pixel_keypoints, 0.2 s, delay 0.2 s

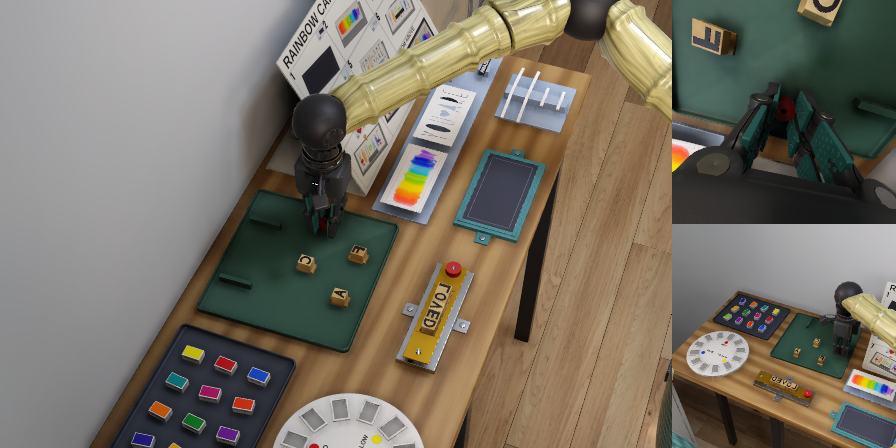R -17 -9 1886, 3 63 77, -94 -24 23, 20. Camera 1472, -3 -64 -77

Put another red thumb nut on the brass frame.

R487406487498481488481476487
